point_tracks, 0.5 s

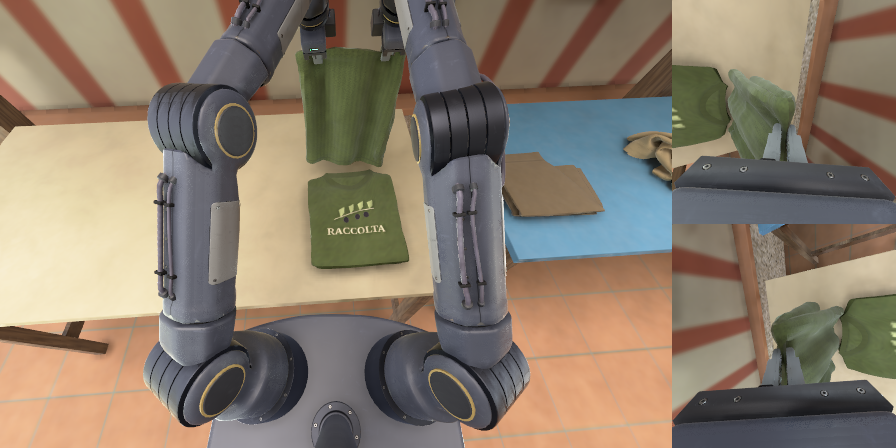R 117 -405 633, 1 1 100, 6 100 -1, 7. L -43 -395 628, 3 0 100, -7 -100 0, 8. Base. Camera 732, 0 -52 -86
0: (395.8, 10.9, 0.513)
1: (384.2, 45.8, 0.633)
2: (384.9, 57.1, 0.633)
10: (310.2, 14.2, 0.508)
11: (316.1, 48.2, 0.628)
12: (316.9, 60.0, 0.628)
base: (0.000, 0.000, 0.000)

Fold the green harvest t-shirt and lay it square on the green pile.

0: (394.9, 23.0, 0.533)
1: (382.1, 53.9, 0.653)
2: (382.6, 63.8, 0.653)
10: (310.0, 25.3, 0.527)
11: (316.5, 55.5, 0.647)
12: (317.3, 66.6, 0.647)
